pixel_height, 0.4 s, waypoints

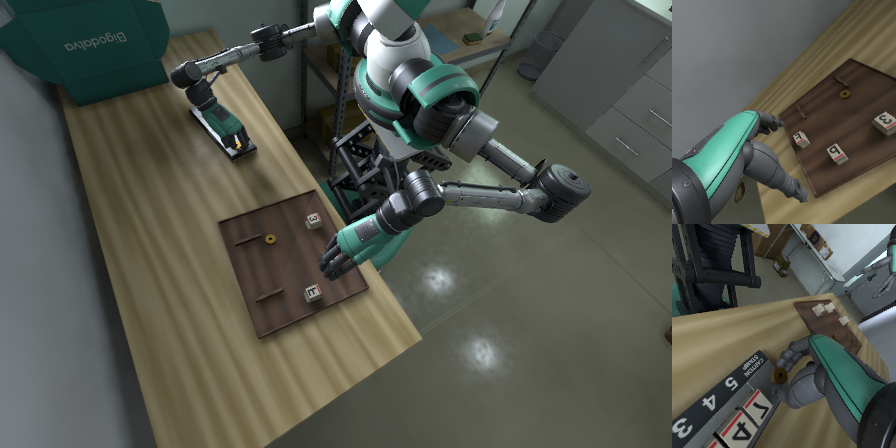R -238 738 687, 1 100 -1, 85 -1 -52, 25, tips 15 27 124, 24 67 125, 6 67 125, -9 40 65, -21 39 59. L 83 611 279, 0 100 0, 92 0 40, 96, tips 15 12 123, 21 -106 124, 4 -106 125, -13 -107 122, -28 -104 102. Base. Camera 786, 8 86 50, 100 -9 0

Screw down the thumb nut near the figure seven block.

R235144049501529500482t502512497i499496499m500495499r500500498l500500499 L348253175500499500500 B500500500
